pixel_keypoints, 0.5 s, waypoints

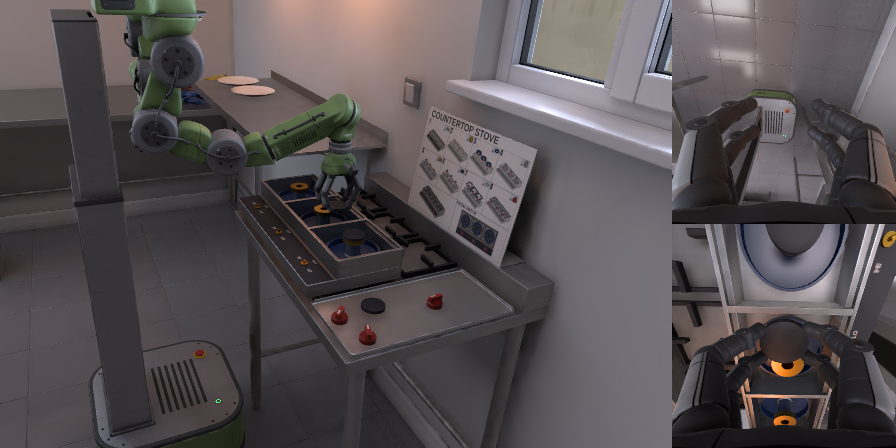R 3 -55 1481, -5 90 43, -88 17 -45, 39, tips 19 -27 146, 18 28 146, -18 27 146, -18 -28 146. L -649 -275 1911, -5 90 43, 87 -17 46, 60, tips 18 38 147, 18 -38 146, -18 -38 146, -18 38 146. Base. Camera 728, 5 -90 -43

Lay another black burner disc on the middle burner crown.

R502406499507467497494470502t500514495i500478493m500479493r500521493 L312332499328380501302384498t500500500i500499501m500499501r500501501 B492566500
